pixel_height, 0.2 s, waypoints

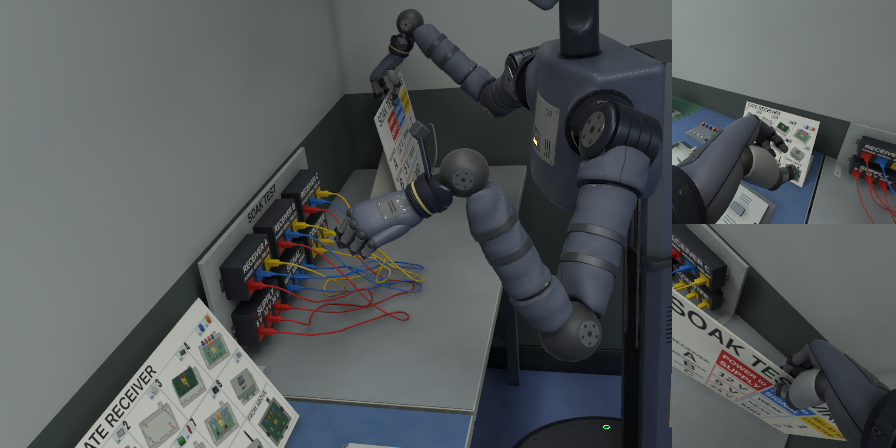R 56 644 2088, 14 99 -3, -97 14 19, 0, tips 15 38 124, 21 51 125, 4 51 125, -12 51 120, -27 51 109. L -58 567 1123, -45 75 49, 85 21 48, 10, tips 15 -29 125, 15 -65 125, 6 -43 74, -10 -40 66, -21 -39 59. Base. Camera 953, -6 43 90, 99 15 0

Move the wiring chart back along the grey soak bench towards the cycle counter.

R405101310499501499501t502521492i499488495m500494497r500500500l500500500 L352240386500500500500i500500500m500499500r500500500l500500500 B500500500
